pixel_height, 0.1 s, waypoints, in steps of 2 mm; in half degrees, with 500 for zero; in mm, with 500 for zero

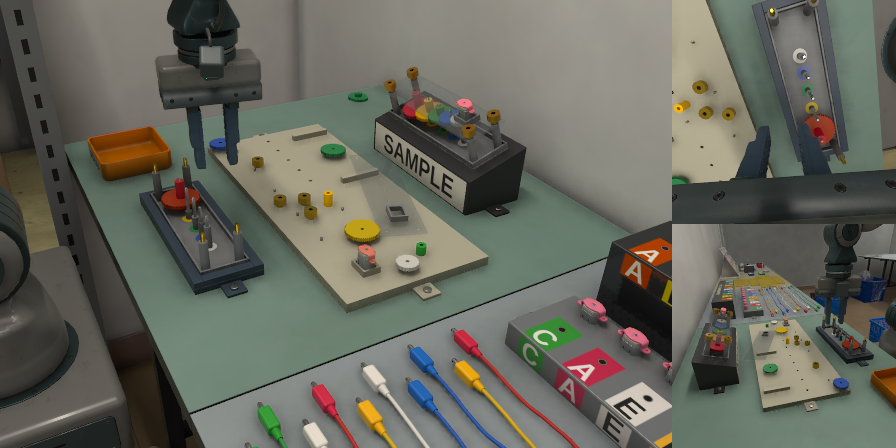R -140 361 735, 0 100 0, -95 0 -32, 27. Camera 1275, 1 53 85, 100 -1 0

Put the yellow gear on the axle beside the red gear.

R256158457500530500526
